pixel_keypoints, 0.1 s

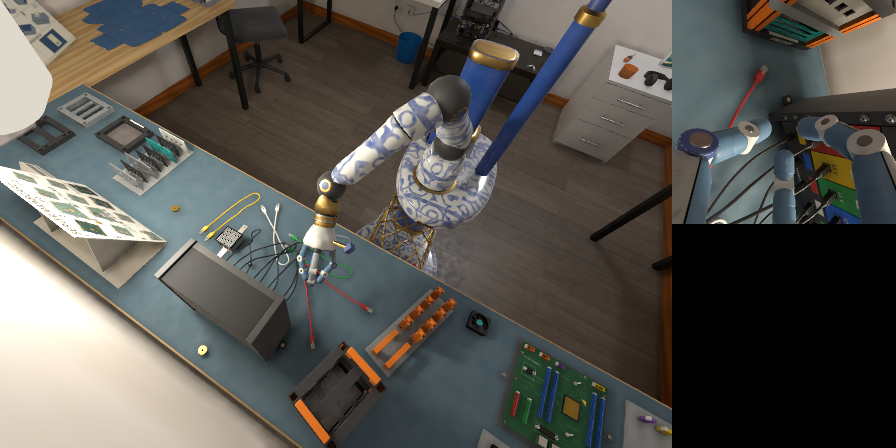R -62 145 827, -21 96 20, -88 -9 -47, 26, tips 0 -21 147, 19 11 147, -17 10 147. Base. Camera 953, 7 -52 -85

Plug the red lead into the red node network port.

R479545530485606527467610518t500500500i500500500m500500500 B500500500
